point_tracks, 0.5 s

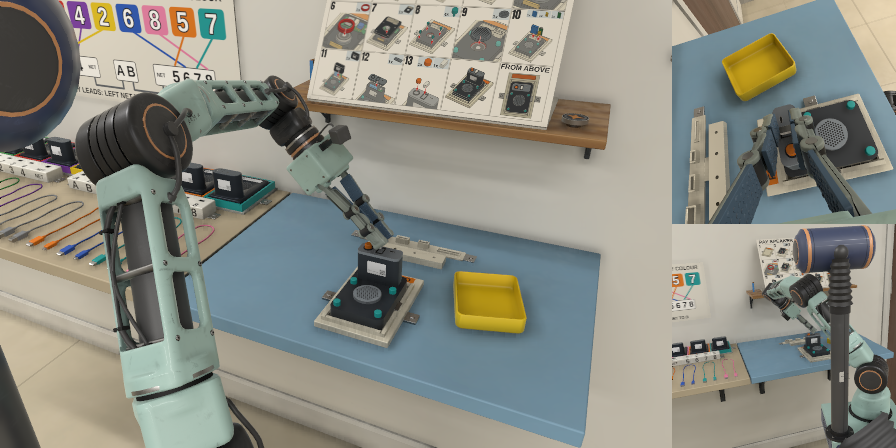R 71 15 921, 64 77 8, -43 44 -79, 15. Base. Camera 578, -1 -88 -48
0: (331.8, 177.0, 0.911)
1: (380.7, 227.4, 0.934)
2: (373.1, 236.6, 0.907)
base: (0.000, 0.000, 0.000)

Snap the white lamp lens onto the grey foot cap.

0: (331.8, 180.7, 0.913)
1: (379.0, 232.7, 0.932)
2: (374.7, 238.2, 0.916)
